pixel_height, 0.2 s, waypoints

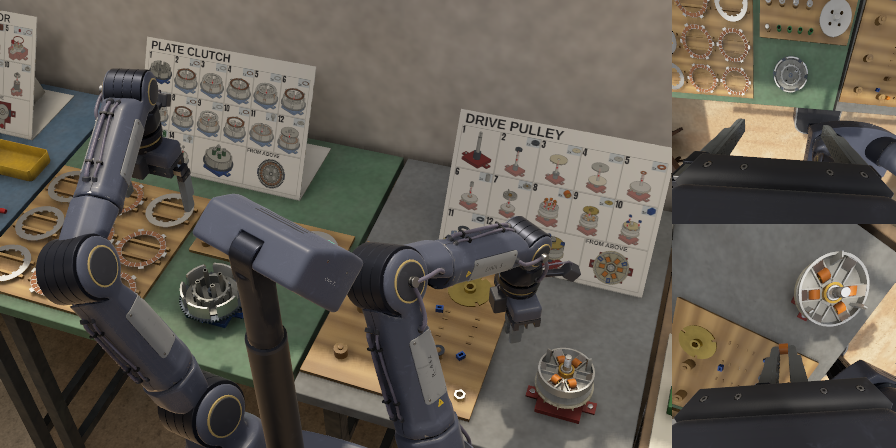R 234 1305 1055, 0 100 0, 18 0 -98, 12. L -373 1076 1198, 0 100 0, 93 0 -37, 110. Base. Camera 1432, -4 70 72, 100 6 0

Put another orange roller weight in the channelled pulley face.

R527336137500520500488 L157195356500500500500 B500500500
